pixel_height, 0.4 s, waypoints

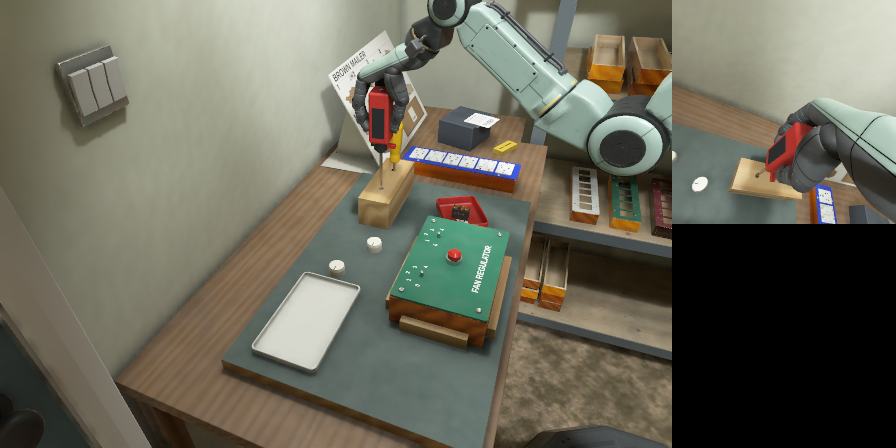R 65 399 864, -5 100 -7, -77 1 64, 33, tips 8 28 147, 33 77 149, 12 84 149, -14 52 68. Base. Camera 649, -3 60 80, 100 6 0

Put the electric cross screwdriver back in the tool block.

R379127242500500500485t514555476i495476490m495473488r500499500 B500500500
